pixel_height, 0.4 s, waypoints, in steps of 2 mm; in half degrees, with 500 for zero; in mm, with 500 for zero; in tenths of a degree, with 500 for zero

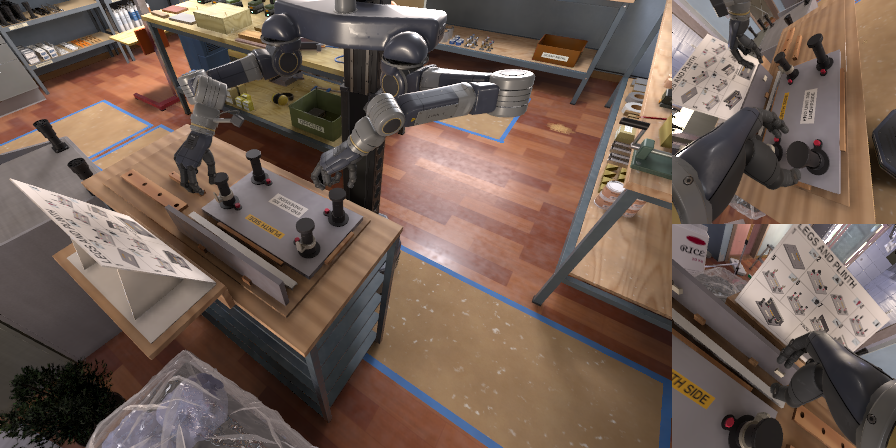R -378 570 663, -4 100 -8, -48 -9 -87, 32, tips 15 24 124, 24 70 125, 6 70 125, -10 40 67, -21 39 60. L -21 575 659, -1 100 0, 100 1 -2, 59, tips 15 -10 124, 24 -84 126, 6 -84 125, -10 -40 66, -21 -39 59. Base. Camera 1605, -3 75 67, 100 4 0

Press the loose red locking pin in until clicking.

R166200499503516498501t500499500i500500500m500499499r500500500l500500500 L336182515500500500501t500500500i500500500m500500500r500500500l500500500
